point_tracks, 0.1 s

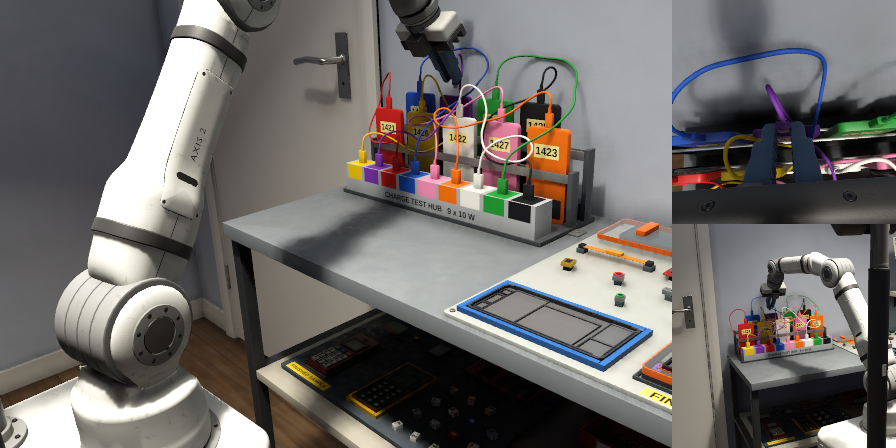R 209 -271 1145, 50 62 60, 63 22 -75, 11. Base. Camera 1152, -7 -94 -34
0: (422.8, 19.1, 1.073)
1: (443.6, 72.9, 1.157)
2: (456.8, 73.7, 1.133)
base: (0.000, 0.000, 0.000)

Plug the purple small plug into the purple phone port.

0: (422.8, 20.1, 1.073)
1: (446.1, 74.0, 1.153)
2: (454.6, 74.5, 1.138)
